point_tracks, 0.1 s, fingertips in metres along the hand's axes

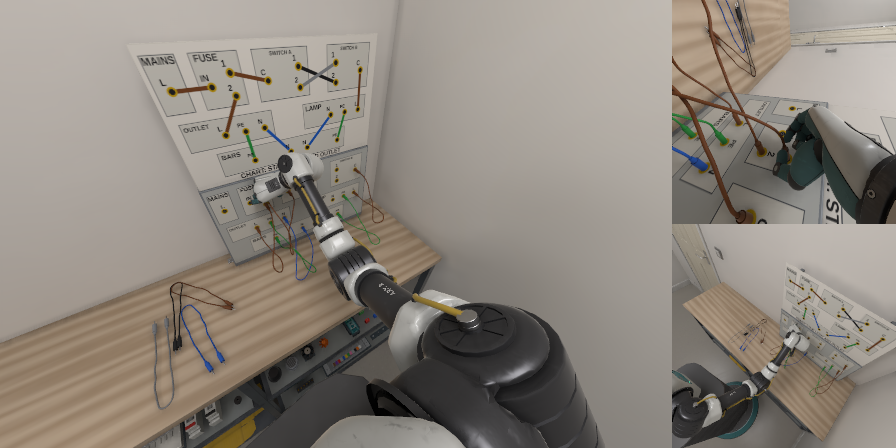R -239 -87 760, -41 8 91, -83 38 -41, 5, tips 18 33 107, 18 61 108, 6 44 74, -10 40 66, -22 39 59. Base. Head -38 43. Camera 750, 0 -73 -68
0: (269.6, 189.8, 0.651)
1: (268.0, 196.2, 0.765)
2: (261.0, 198.7, 0.755)
3 thumb: (0.018, 0.033, 0.107)
4 index: (0.018, 0.061, 0.108)
5 middle: (0.006, 0.044, 0.074)
6 ring: (-0.010, 0.040, 0.066)
7 little: (-0.022, 0.039, 0.059)
base: (0.000, 0.000, 0.000)
head: (-0.672, 0.748)

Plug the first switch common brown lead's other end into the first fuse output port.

0: (270.1, 190.4, 0.652)
1: (267.6, 196.9, 0.764)
2: (261.9, 198.9, 0.756)
3 thumb: (0.017, 0.037, 0.107)
4 index: (0.018, 0.057, 0.108)
